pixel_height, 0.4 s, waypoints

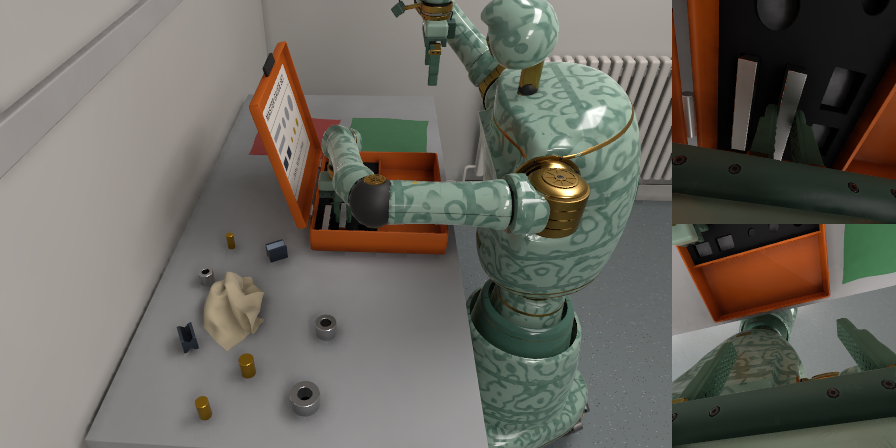R 211 495 1193, 0 100 0, 8 0 100, 110. L -1 812 1044, 0 100 -1, 100 0 -8, 16. Base. Camera 861, -2 62 78, 100 2 0

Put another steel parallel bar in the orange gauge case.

R430069367 L342217045500500500484
